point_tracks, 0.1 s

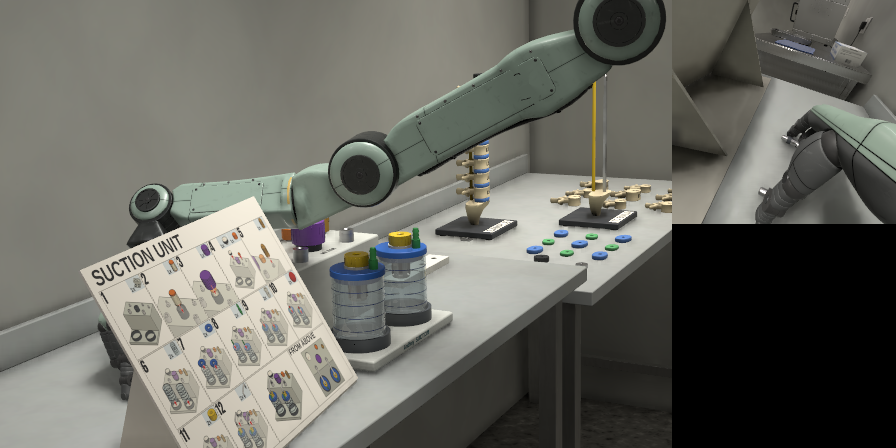R -256 218 1625, 33 94 1, -57 21 -80, 83, tips 20 -13 147, 20 125 148, 8 52 90, -13 48 80. Base. Camera 568, -4 -98 -22
0: (131.4, 295.4, 1.624)
1: (182.8, 362.6, 1.666)
2: (133.7, 384.9, 1.584)
3: (0.020, -0.013, 0.147)
4: (0.020, 0.125, 0.148)
5: (0.008, 0.052, 0.090)
6: (-0.013, 0.048, 0.080)
base: (0.000, 0.000, 0.000)

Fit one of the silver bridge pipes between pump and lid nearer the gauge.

0: (131.3, 296.2, 1.624)
1: (182.6, 363.4, 1.666)
2: (133.8, 385.6, 1.584)
3: (0.020, -0.012, 0.148)
4: (0.020, 0.125, 0.149)
